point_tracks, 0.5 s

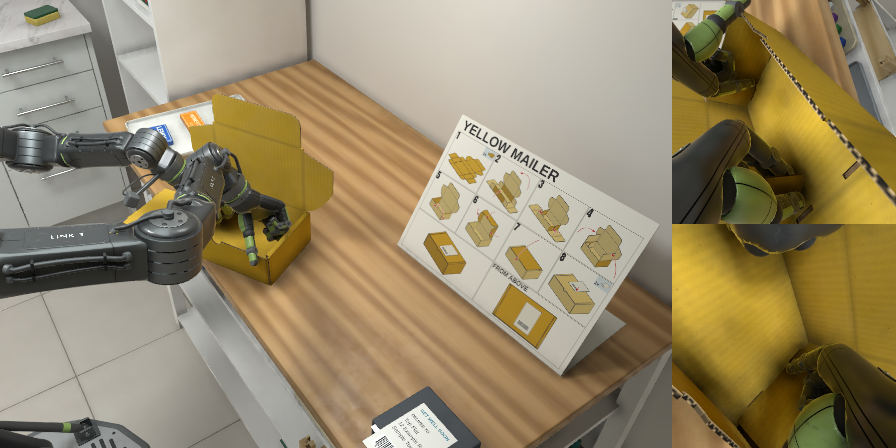R -127 56 1255, 36 93 4, 44 -21 87, 77, tips 15 -18 121, 17 105 124, 6 44 75, -10 40 66, -22 39 60. L -258 -15 1384, 16 43 89, -87 -36 33, 2, tips 17 -33 125, 21 -49 125, 4 -52 124, -12 -47 121, -27 -49 109. Base. Camera 1761, 0 -76 -65
0: (249.0, 194.9, 1.250)
1: (257.6, 257.8, 1.212)
2: (283.7, 245.6, 1.297)
3: (0.015, -0.018, 0.121)
4: (0.017, 0.105, 0.124)
5: (0.006, 0.044, 0.075)
6: (-0.010, 0.040, 0.066)
7: (-0.022, 0.039, 0.060)
10: (197.5, 190.2, 1.277)
11: (212.9, 214.2, 1.387)
12: (221.2, 217.9, 1.380)
13: (0.017, -0.033, 0.125)
14: (0.021, -0.049, 0.125)
15: (0.004, -0.052, 0.124)
16: (-0.012, -0.047, 0.121)
17: (-0.027, -0.049, 0.109)
base: (0.000, 0.000, 0.000)

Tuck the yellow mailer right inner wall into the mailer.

0: (257.3, 197.2, 1.244)
1: (268.1, 259.5, 1.214)
2: (289.8, 249.2, 1.283)
3: (0.018, 0.001, 0.127)
4: (0.013, 0.108, 0.123)
6: (-0.010, 0.041, 0.066)
7: (-0.021, 0.039, 0.059)
10: (198.2, 197.9, 1.293)
11: (211.8, 221.1, 1.404)
12: (219.1, 224.6, 1.398)
13: (0.017, -0.051, 0.120)
14: (0.021, -0.043, 0.122)
15: (0.005, -0.052, 0.124)
